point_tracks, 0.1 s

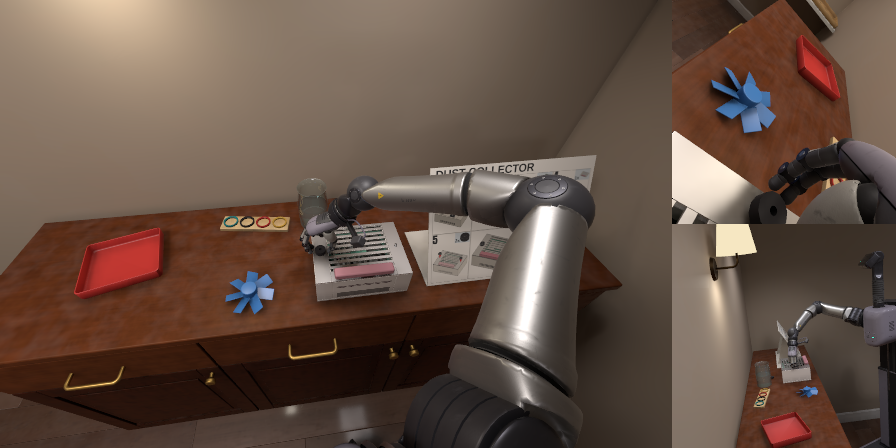R -39 61 678, 2 70 72, -99 -9 11, 33, tips 12 16 104, 20 63 105, 5 62 105, -9 34 55. Base. Head -33 46. Camera 1486, 0 -70 -72
0: (316.0, 212.7, 0.592)
1: (329.9, 249.1, 0.675)
2: (308.5, 246.9, 0.681)
3: (0.012, 0.016, 0.104)
4: (0.020, 0.063, 0.105)
5: (0.005, 0.062, 0.105)
6: (-0.009, 0.034, 0.055)
base: (0.000, 0.000, 0.000)
head: (-0.585, 0.798)

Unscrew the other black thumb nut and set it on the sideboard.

0: (316.0, 212.6, 0.591)
1: (328.6, 251.5, 0.670)
2: (309.0, 245.0, 0.684)
4: (0.020, 0.062, 0.105)
